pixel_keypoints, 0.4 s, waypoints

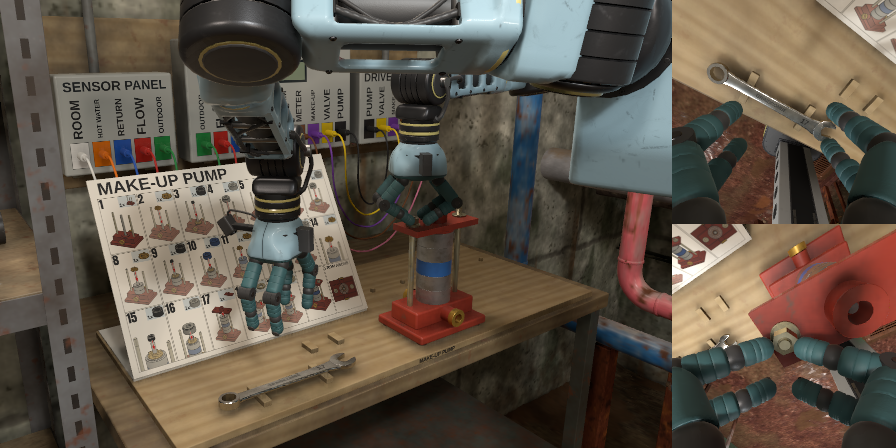R 123 5 923, 0 96 28, 99 -3 12, 13, tips 19 -15 109, 19 15 109, -19 14 108, -19 -14 109. L -76 118 817, 0 96 29, 41 -26 87, 68, tips 18 43 131, 19 -42 131, -19 -42 131, -19 42 131. Base. Camera 464, 0 -96 -28

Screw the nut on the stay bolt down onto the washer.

R589388507579506494591498520t500500500i500500500m500500500r500500500 L442502500458609498429645503t500500500i500500500m500500500 B500500500
